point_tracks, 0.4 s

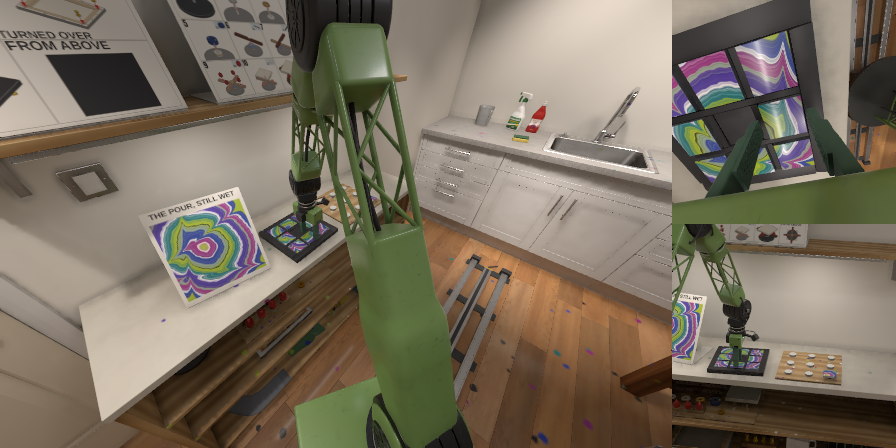R -105 42 899, 0 77 63, 77 41 -49, 58. Base. Camera 1482, 0 -78 -63
0: (306.5, 209.1, 0.823)
1: (302.1, 229.4, 0.918)
2: (315.9, 237.7, 0.880)
base: (0.000, 0.000, 0.000)

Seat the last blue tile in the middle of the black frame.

0: (319.3, 195.3, 0.841)
1: (310.7, 217.4, 0.931)
2: (330.6, 223.3, 0.901)
